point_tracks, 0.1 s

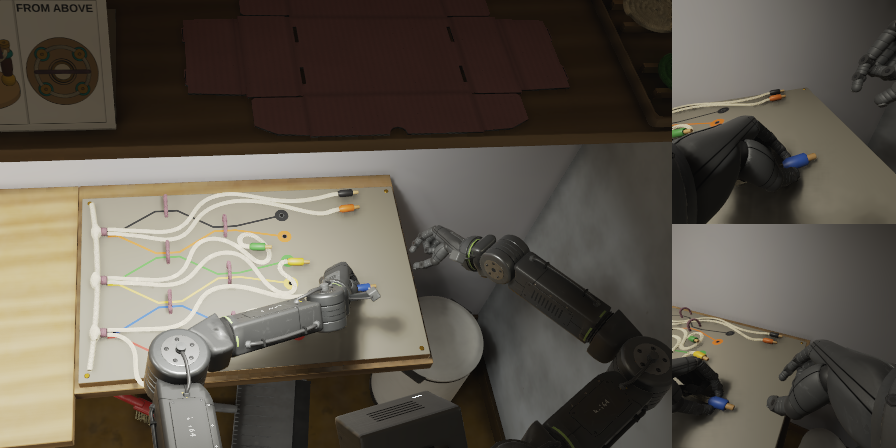R 157 63 1570, -68 48 55, -15 -83 54, 13, tips 13 22 105, 13 58 105, 5 36 62, -8 34 55, -18 33 50. L 42 126 1595, 43 36 83, 28 82 -50, 5, tips 14 -27 105, 13 -51 105, 6 -37 60, -8 -34 53, -18 -33 48. Base. Camera 1385, 14 -55 -82
0: (462.9, 225.9, 1.503)
1: (417.4, 262.8, 1.561)
2: (413.9, 248.5, 1.579)
3: (0.013, 0.022, 0.105)
4: (0.013, 0.058, 0.105)
5: (0.005, 0.036, 0.062)
6: (-0.008, 0.034, 0.055)
7: (-0.018, 0.033, 0.050)
10: (330.1, 267.7, 1.496)
11: (358.1, 292.2, 1.589)
12: (354.4, 281.6, 1.601)
13: (0.014, -0.027, 0.105)
14: (0.013, -0.051, 0.105)
15: (0.006, -0.037, 0.060)
16: (-0.008, -0.034, 0.053)
17: (-0.018, -0.033, 0.048)
base: (0.000, 0.000, 0.000)

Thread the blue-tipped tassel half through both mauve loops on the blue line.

0: (462.9, 225.9, 1.504)
1: (417.5, 262.8, 1.561)
2: (414.0, 248.4, 1.579)
4: (0.013, 0.057, 0.105)
5: (0.005, 0.037, 0.062)
7: (-0.018, 0.034, 0.049)
10: (330.1, 267.8, 1.496)
11: (357.8, 291.2, 1.591)
12: (354.8, 282.6, 1.601)
13: (0.013, -0.033, 0.104)
14: (0.014, -0.046, 0.104)
15: (0.006, -0.037, 0.057)
16: (-0.008, -0.034, 0.051)
17: (-0.018, -0.033, 0.047)
